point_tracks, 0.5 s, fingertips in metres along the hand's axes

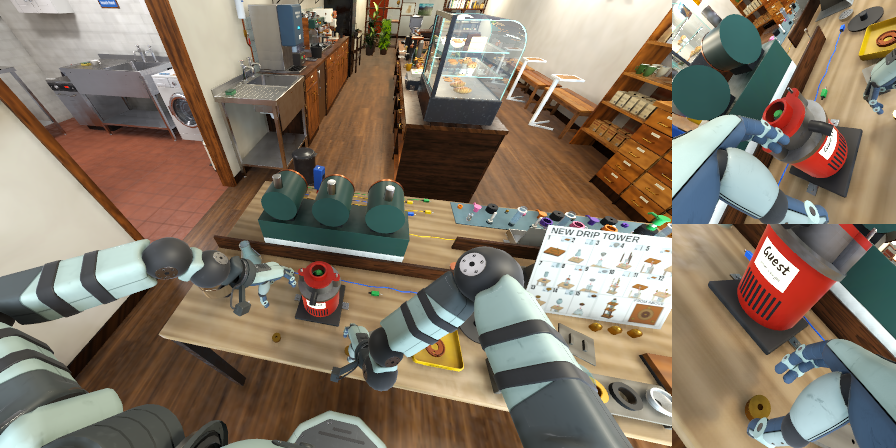R 37 353 656, -21 69 69, -4 -71 70, 49, tips 12 8 104, 20 70 105, 5 70 105, -8 34 55. L -145 176 584, 11 77 62, -68 51 -52, 68, tips 13 1 104, 20 -79 106, 5 -80 105, -8 -34 55. Base. Head 10 45. Camera 1564, 0 -71 -71
0: (359.8, 329.9, 0.573)
1: (348.9, 358.9, 0.632)
2: (347.1, 332.7, 0.680)
3 thumb: (0.012, 0.008, 0.104)
4 index: (0.020, 0.070, 0.105)
5 middle: (0.005, 0.070, 0.105)
6 ring: (-0.008, 0.034, 0.055)
10: (264.5, 260.2, 0.509)
11: (263.9, 303.6, 0.561)
12: (291.9, 280.6, 0.607)
13 thumb: (0.013, 0.001, 0.104)
14 index: (0.020, -0.079, 0.106)
15 middle: (0.005, -0.080, 0.105)
16 ring: (-0.008, -0.034, 0.055)
base: (0.000, 0.000, 0.000)
head: (0.176, 0.784)

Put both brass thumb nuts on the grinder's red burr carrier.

0: (360.4, 329.6, 0.574)
1: (349.4, 358.6, 0.632)
2: (347.5, 332.4, 0.681)
4 index: (0.020, 0.071, 0.105)
10: (258.8, 293.8, 0.570)
11: (263.8, 332.2, 0.617)
12: (284.4, 305.3, 0.671)
15 middle: (0.005, -0.079, 0.105)
16 ring: (-0.009, -0.034, 0.054)
